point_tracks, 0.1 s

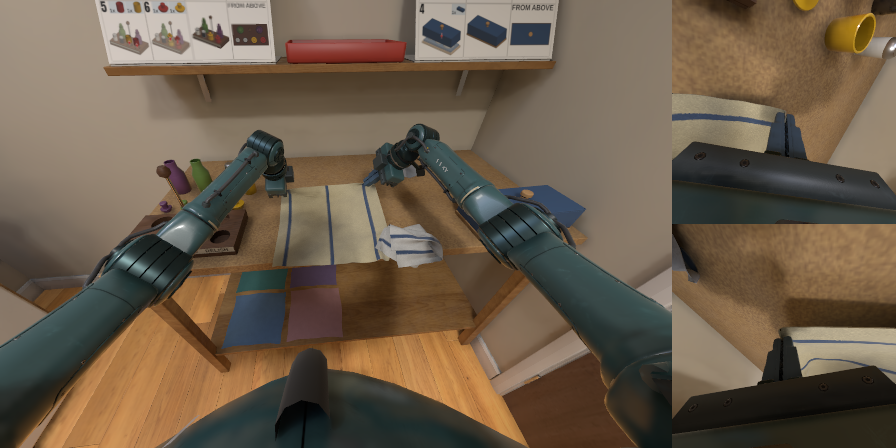R 102 -134 705, -51 33 80, 8 94 -34, 2. L -163 -101 680, -6 30 95, -10 -95 29, 2. Base. Head -6 41. Camera 477, 0 -75 -66
0: (394.7, 159.3, 0.610)
1: (366.8, 177.6, 0.709)
2: (367.7, 183.6, 0.701)
10: (273.3, 169.1, 0.566)
11: (281.3, 186.6, 0.684)
12: (281.5, 193.1, 0.677)
base: (0.000, 0.000, 0.000)
head: (-0.099, 0.722)

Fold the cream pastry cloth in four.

0: (394.6, 159.1, 0.610)
1: (366.8, 177.7, 0.709)
2: (367.6, 183.2, 0.702)
10: (273.3, 169.1, 0.566)
11: (281.3, 186.9, 0.683)
12: (281.5, 192.9, 0.678)
head: (-0.096, 0.722)
